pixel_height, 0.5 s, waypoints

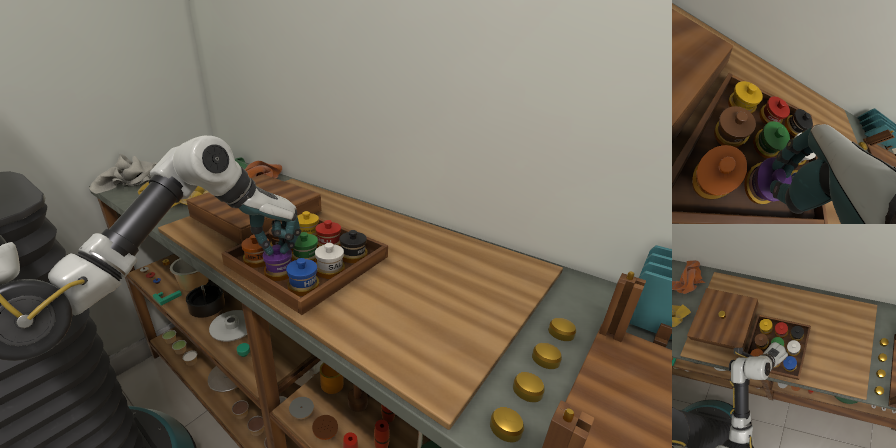R -127 373 643, 0 100 0, 88 0 47, 10, tips 15 31 124, 24 57 126, 6 56 125, -10 42 56, -22 42 51. Base. Camera 456, -2 45 89, 100 3 0

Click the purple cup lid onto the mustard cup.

R276242091500499500538t500481500i500522500m500524500r500499504l500499502
